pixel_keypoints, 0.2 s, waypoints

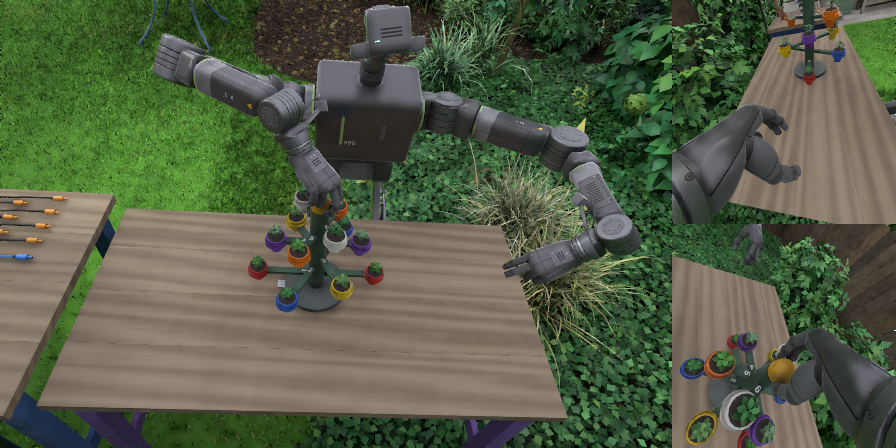R -32 -46 942, -8 66 75, 77 52 -37, 34, tips 15 22 124, 24 69 125, 6 71 125, -9 40 59, -21 40 54. L 457 102 1052, -24 32 92, 90 -28 33, 60, tips 15 -9 124, 24 -84 125, 6 -84 125, -10 -40 66, -21 -39 59. Base. Camera 998, 7 -67 -74

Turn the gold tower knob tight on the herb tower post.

R487405500481459502487477498t502523494i498489497m500486495r499501498l500500499 L716541500692552499670566501t500500500i500500500m500501500r500500500l500500500 B500500500
